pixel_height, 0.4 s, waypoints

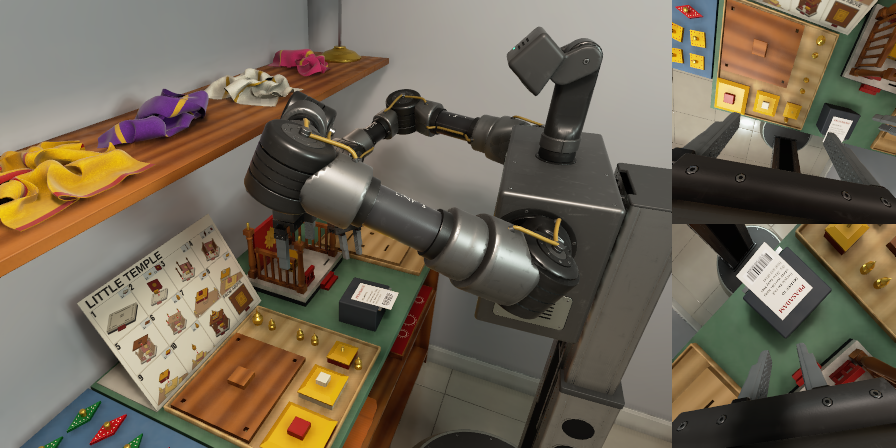R 47 732 1076, 15 96 -23, -84 -1 -55, 34. L -81 530 797, 0 100 0, 37 0 93, 110. Base. Camera 884, 0 51 86, 100 0 0

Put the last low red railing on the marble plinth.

R378240136500446500508 L297246354
